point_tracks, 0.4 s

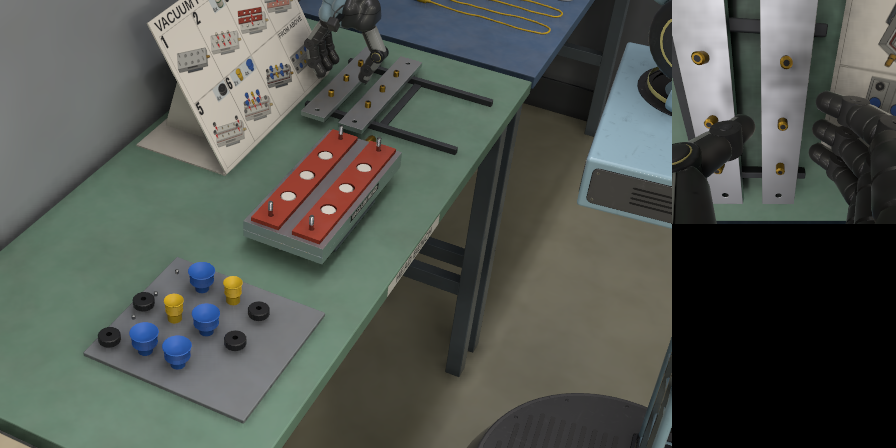R 20 -313 2165, -8 78 63, -89 -33 30, 58, tips 0 -42 176, 30 39 178, 0 40 178, -30 40 178. Base. Camera 1144, 5 -78 -62
0: (350.2, 11.7, 2.090)
1: (362.5, 71.5, 2.154)
2: (327.4, 60.1, 2.177)
3: (0.000, -0.042, 0.176)
4: (0.030, 0.039, 0.178)
5: (0.000, 0.040, 0.178)
6: (-0.030, 0.040, 0.178)
base: (0.000, 0.000, 0.000)

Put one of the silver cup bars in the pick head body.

0: (350.3, 22.4, 2.110)
1: (362.5, 81.4, 2.174)
2: (327.5, 69.9, 2.197)
3: (0.000, -0.043, 0.176)
4: (0.030, 0.040, 0.178)
